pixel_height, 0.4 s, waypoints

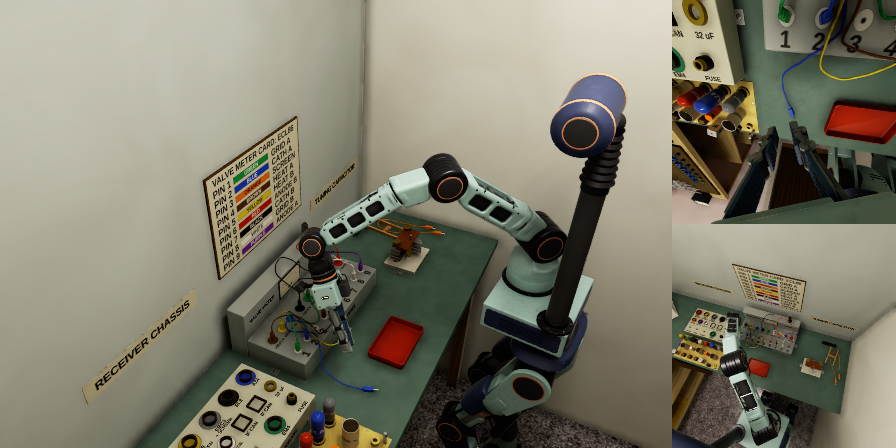R 24 1070 1030, 30 91 -30, 18 26 95, 23. Base. Camera 1226, 0 56 83, 100 0 0

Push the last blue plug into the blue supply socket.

R347372058521496455500 B500500500
